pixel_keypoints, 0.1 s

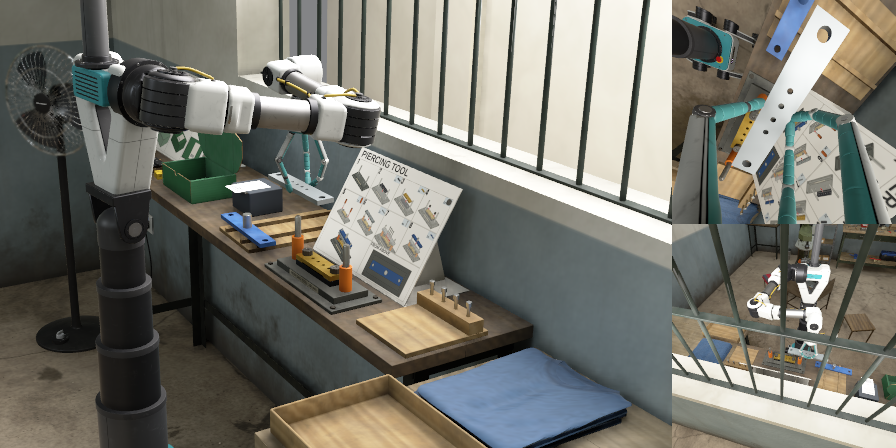R -81 -96 2384, -1 94 34, 86 -17 48, 34, tips 0 -38 199, 5 15 195, -6 15 195. Base. Camera 916, 1 -94 -34

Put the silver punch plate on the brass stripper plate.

R476375472469447473482443470t500526494i497487497m503487497
